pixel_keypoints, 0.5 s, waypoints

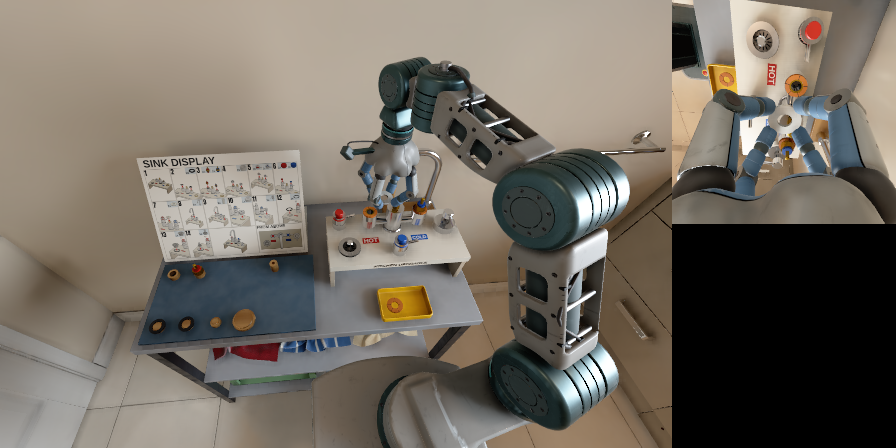R 115 -67 680, -1 64 77, 56 -63 53, 37, tips 0 -27 157, 29 0 157, 0 28 157, -27 0 157. Base. Head -5 50. Camera 726, 0 -64 -77

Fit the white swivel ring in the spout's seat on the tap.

R572389535558458537567444522t500508497i485501494m500487495r513501495 B500500500
